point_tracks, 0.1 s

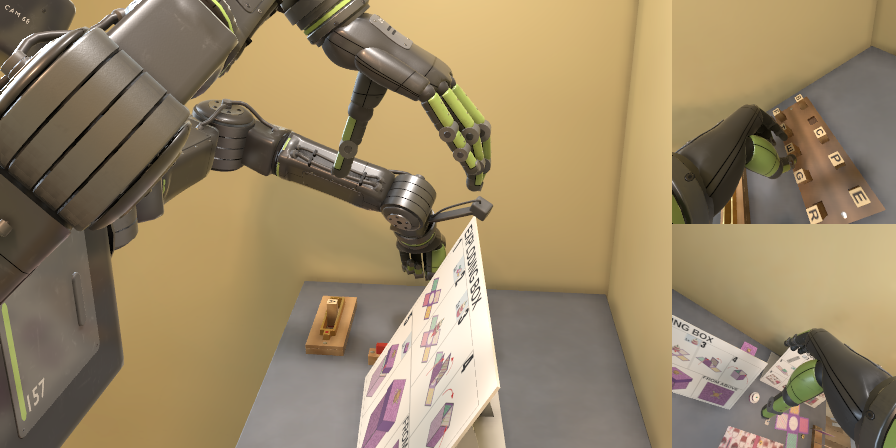R 63 -50 769, 2 93 38, 98 5 -18, 96, tips 15 -12 123, 21 106 124, 4 106 125, -13 107 122, -28 104 102. L 164 110 1403, 15 93 34, -15 36 -92, 14, tips 15 -26 124, 15 -67 125, 7 -44 74, -10 -40 66, -21 -39 60. Base. Camera 1504, -2 -93 -38
0: (407.6, 29.0, 0.724)
1: (341.4, 164.1, 0.779)
2: (472.8, 169.0, 0.758)
3: (0.015, -0.012, 0.123)
4: (0.021, 0.106, 0.124)
5: (0.004, 0.106, 0.125)
6: (-0.013, 0.107, 0.122)
7: (-0.028, 0.104, 0.102)
10: (428.1, 222.5, 1.362)
11: (436.3, 296.3, 1.388)
12: (437.2, 287.1, 1.419)
13: (0.015, -0.026, 0.124)
14: (0.015, -0.067, 0.125)
15: (0.007, -0.044, 0.074)
16: (-0.010, -0.040, 0.066)
17: (-0.021, -0.039, 0.060)
base: (0.000, 0.000, 0.000)

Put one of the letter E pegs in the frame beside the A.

0: (407.4, 28.9, 0.724)
1: (341.3, 164.1, 0.779)
2: (472.7, 168.9, 0.759)
10: (427.4, 225.6, 1.365)
11: (435.7, 298.6, 1.393)
12: (436.5, 290.6, 1.420)
13: (0.015, -0.031, 0.124)
14: (0.015, -0.063, 0.125)
15: (0.006, -0.043, 0.074)
17: (-0.021, -0.039, 0.059)
